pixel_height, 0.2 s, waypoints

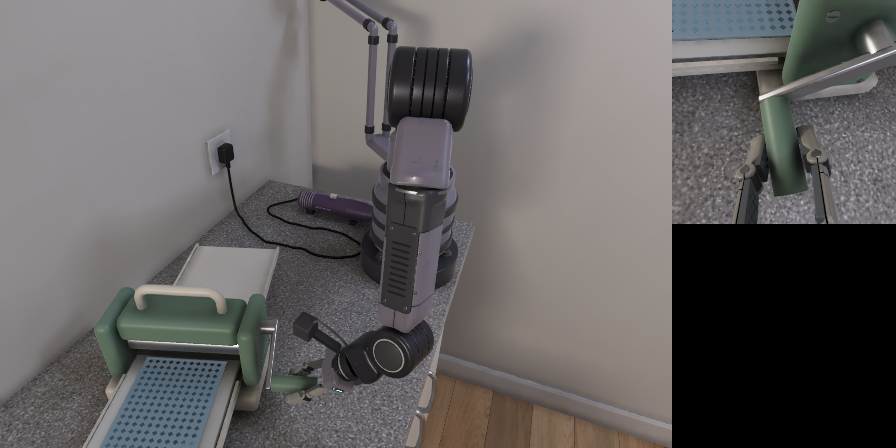R -51 549 433, -64 71 28, 5 -32 95, 22. Camera 617, 0 54 84, 100 0 0

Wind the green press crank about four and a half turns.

R295373103501500501496
